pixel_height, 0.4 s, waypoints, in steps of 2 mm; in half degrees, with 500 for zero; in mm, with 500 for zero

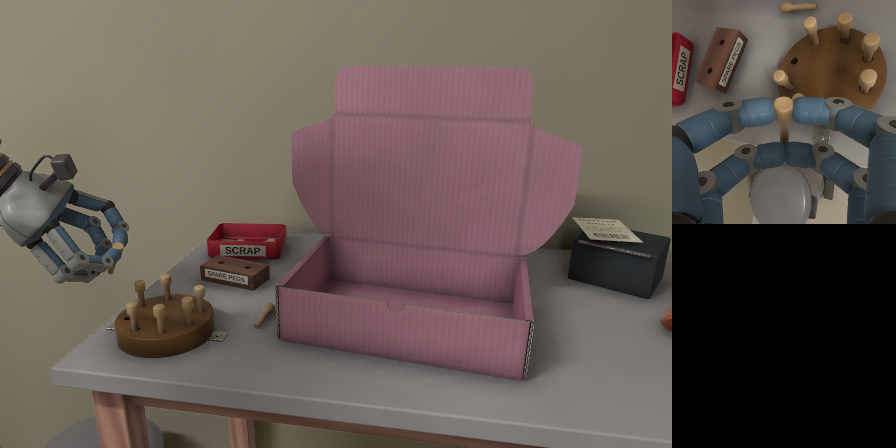R -286 260 630, 64 72 27, 1 34 -94, 8, tips 19 -12 130, 18 12 130, -18 6 130, -18 -6 130. Camera 1130, 0 31 95, 100 -1 0

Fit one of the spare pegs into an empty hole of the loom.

R116271432477503473492t500506497i500490495m500491495r500509495
